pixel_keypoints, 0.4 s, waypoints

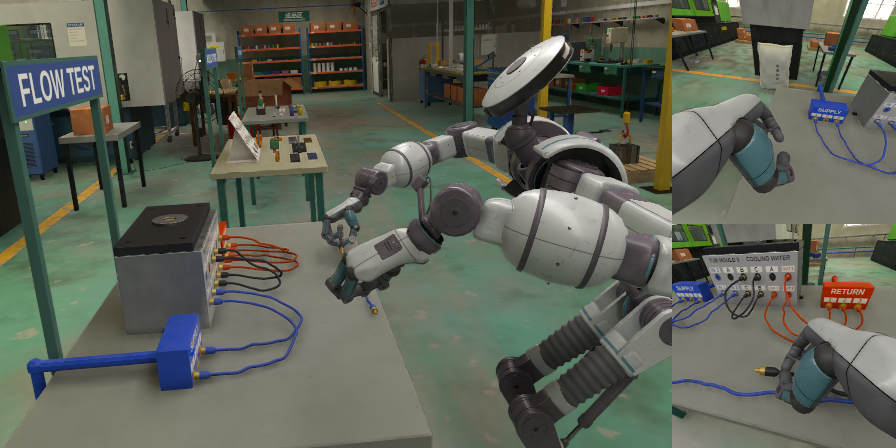R 13 72 1955, 6 95 -30, -100 6 -2, 0, tips 25 46 133, 28 65 136, 9 54 80. L 38 127 1145, -22 66 72, 88 -18 44, 9, tips 24 -37 133, 26 -80 135, 8 -54 93. Base. Camera 667, -5 -96 -28

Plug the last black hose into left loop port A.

R501475499506528499500529499t501516492i503485490m500502499 L537541500528600501512606499t500500500i500500500m500500500
